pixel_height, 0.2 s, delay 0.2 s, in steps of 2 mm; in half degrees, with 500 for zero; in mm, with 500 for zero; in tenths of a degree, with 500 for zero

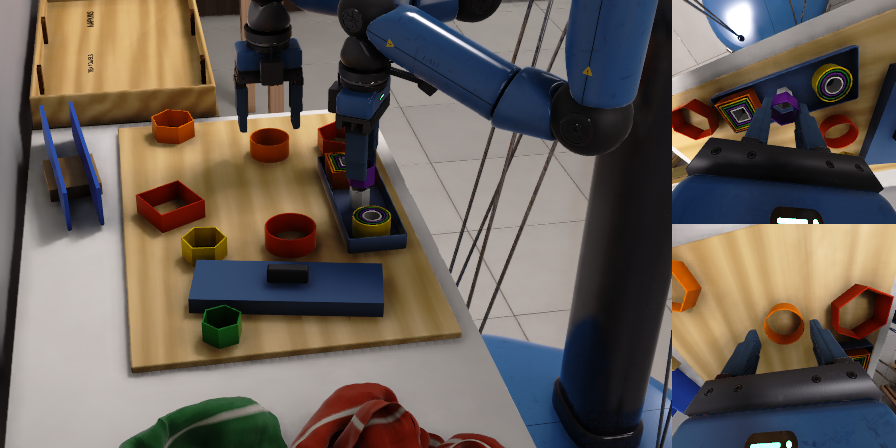R -89 756 1498, 0 100 0, 98 0 19, 69. L 48 743 1341, 0 100 0, -32 0 -95, 34. Base. Camera 1550, 1 53 85, 100 -2 0

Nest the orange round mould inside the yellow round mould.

R268122395500499499500 L360167401500500500497 B500500500
